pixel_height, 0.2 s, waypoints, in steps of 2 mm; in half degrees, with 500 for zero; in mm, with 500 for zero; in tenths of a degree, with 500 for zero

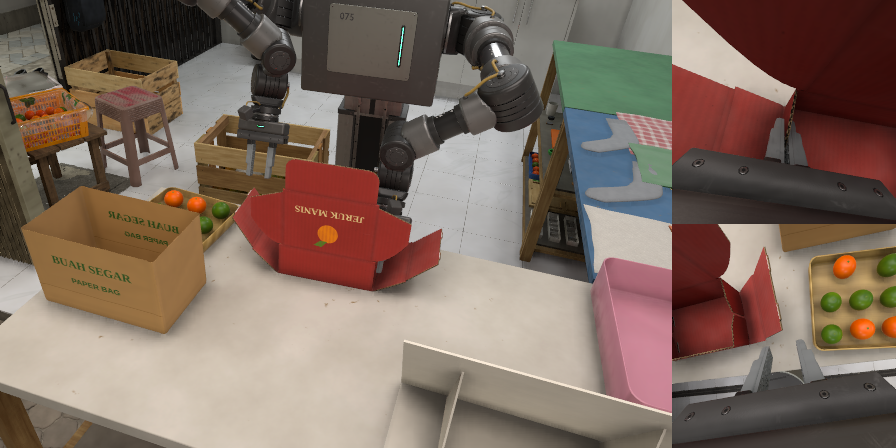R -146 613 1081, -9 91 -40, -98 0 22, 34. L 133 726 885, -15 82 -55, -97 0 25, 3. Base. Camera 1533, 3 57 82, 100 -6 0

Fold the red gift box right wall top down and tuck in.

R240174460501500500496 L376270400499500500501
